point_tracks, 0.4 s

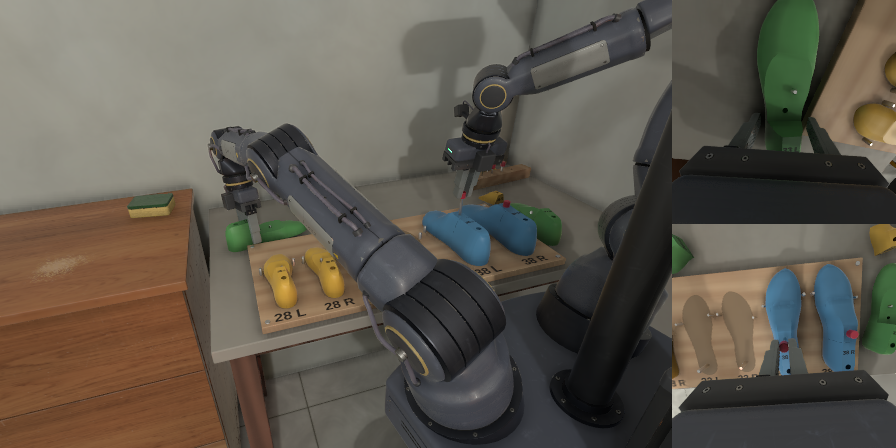R 274 -71 829, -2 76 65, 96 -17 23, 12. L -208 26 943, 15 94 32, 51 20 -84, 66. Base. Camera 499, -3 -87 -49
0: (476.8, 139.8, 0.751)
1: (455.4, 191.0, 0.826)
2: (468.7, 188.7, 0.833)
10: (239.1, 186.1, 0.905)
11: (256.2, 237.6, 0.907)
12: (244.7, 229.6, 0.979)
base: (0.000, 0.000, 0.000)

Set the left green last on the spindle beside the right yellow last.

0: (476.5, 144.0, 0.755)
1: (457.7, 194.1, 0.831)
2: (465.9, 192.7, 0.835)
10: (239.7, 186.1, 0.905)
11: (253.5, 235.8, 0.924)
12: (247.3, 231.4, 0.962)
